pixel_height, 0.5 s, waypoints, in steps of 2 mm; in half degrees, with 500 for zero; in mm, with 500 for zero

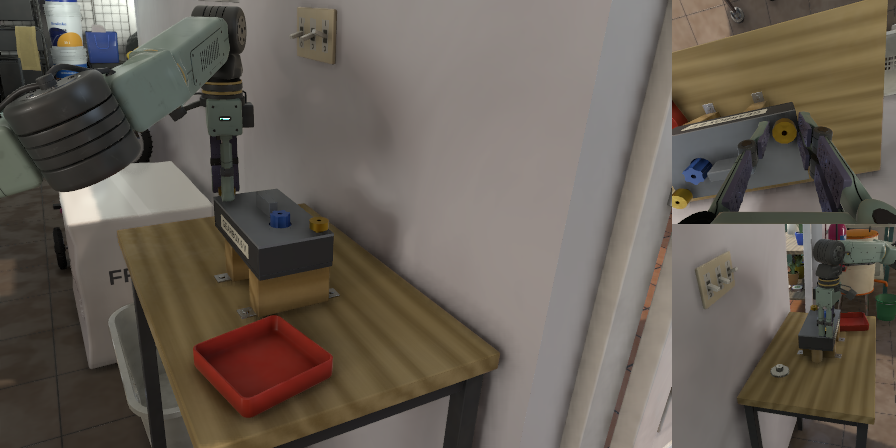R -173 291 868, 0 100 0, -25 0 97, 36. Camera 1214, 1 38 93, 100 -3 0

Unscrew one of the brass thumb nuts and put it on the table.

R226184461500627500500
